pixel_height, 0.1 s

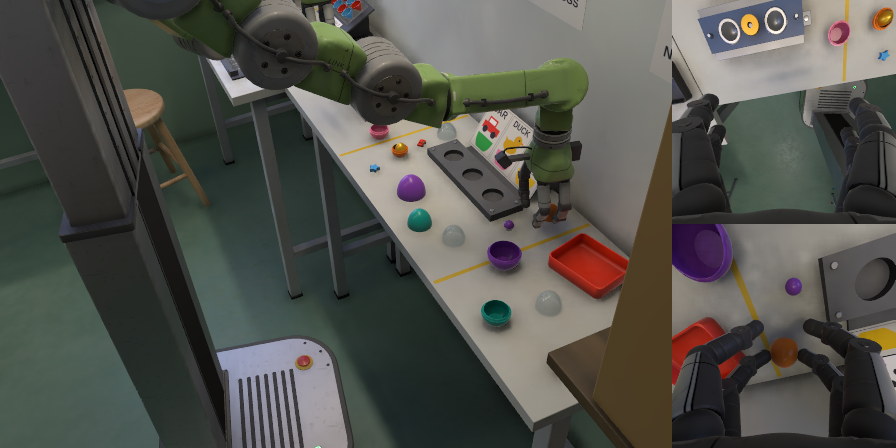R 293 796 917, 0 100 0, -13 0 99, 39, tips 18 -28 147, 18 27 147, -18 22 148, -18 -22 148. L -95 638 1348, 0 100 0, 18 0 -98, 126, tips 18 74 147, 18 -74 147, -18 -74 147, -18 74 147. Camera 843, -6 65 75, 100 10 0

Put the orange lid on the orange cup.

R531188082500500500501t500501500i500500500m500496499r500504499 L319037205
